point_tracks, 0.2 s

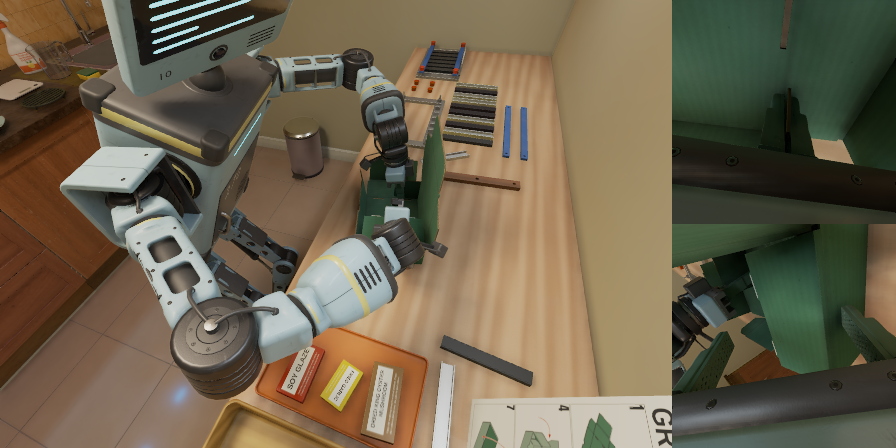R 135 9 739, 15 -12 98, -4 99 13, 110. L 194 -89 944, 25 68 68, 23 -73 64, 2. Base. Camera 677, -7 -66 -75
0: (394.7, 235.0, 0.621)
1: (394.8, 199.2, 0.730)
2: (391.0, 254.2, 0.747)
10: (395.0, 160.5, 0.862)
11: (400.4, 190.9, 0.951)
12: (399.7, 195.9, 0.937)
base: (0.000, 0.000, 0.000)

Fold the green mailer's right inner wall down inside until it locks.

0: (395.4, 235.9, 0.622)
1: (395.4, 199.6, 0.731)
2: (391.8, 254.4, 0.749)
10: (394.7, 165.9, 0.876)
11: (399.5, 195.5, 0.965)
12: (398.8, 200.0, 0.952)
